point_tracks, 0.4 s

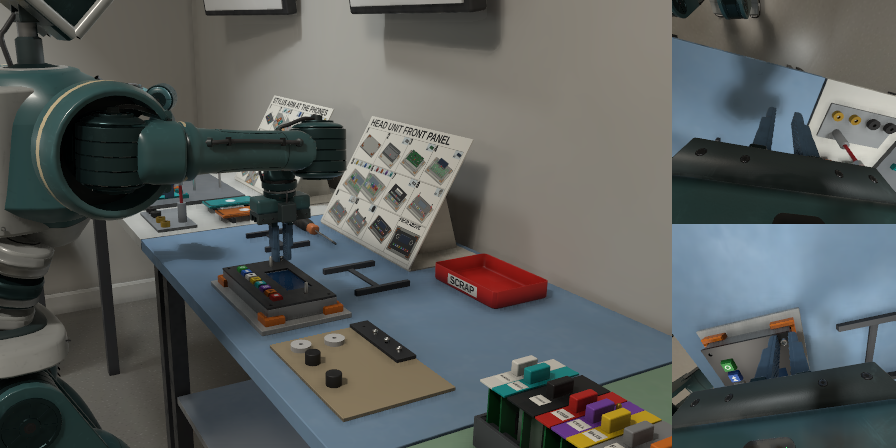R -109 61 1448, 1 96 27, 89 -13 44, 14. L -383 -75 1641, 0 96 27, -47 -24 85, 23. Base. Camera 507, 0 -96 -27
0: (278.8, 194.9, 1.416)
1: (272.6, 254.5, 1.441)
2: (288.2, 252.0, 1.456)
10: (162.8, 137.3, 1.609)
11: (163.6, 188.1, 1.660)
12: (168.8, 191.9, 1.623)
base: (0.000, 0.000, 0.000)

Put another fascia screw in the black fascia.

0: (280.1, 183.3, 1.404)
1: (271.0, 244.0, 1.426)
2: (292.3, 240.7, 1.447)
10: (162.8, 137.4, 1.609)
11: (163.6, 188.2, 1.660)
12: (168.8, 192.0, 1.623)
